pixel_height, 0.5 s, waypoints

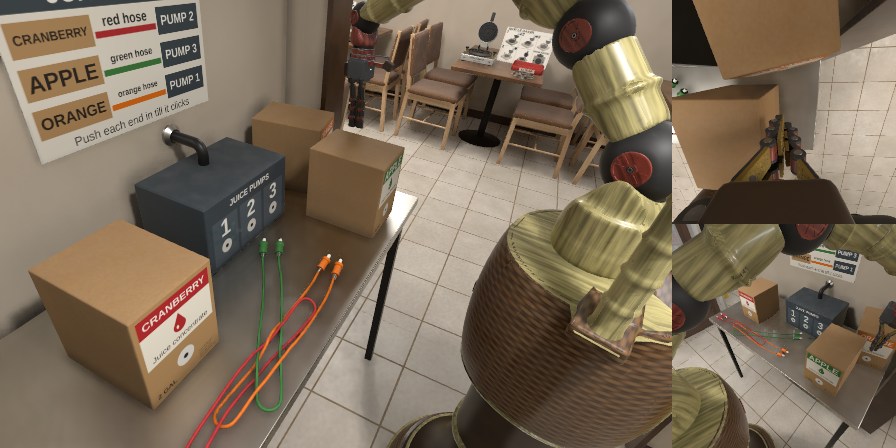R 104 447 1163, 3 99 -12, 41 10 90, 0. Base. Camera 686, 5 58 81, 100 -9 0

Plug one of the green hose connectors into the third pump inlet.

R351144167500502500500 B500500500
